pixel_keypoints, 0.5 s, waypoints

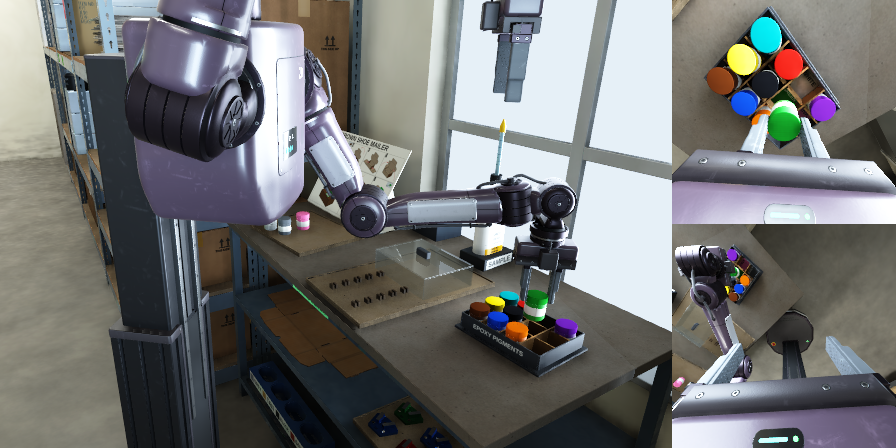R 242 -192 722, -2 94 35, -16 34 -93, 110. L 410 145 1035, -2 93 36, 98 8 -17, 41. Base. Camera 608, 1 -94 -35

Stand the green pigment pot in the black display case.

R680160500 L706537510710619510684614508 B500500500
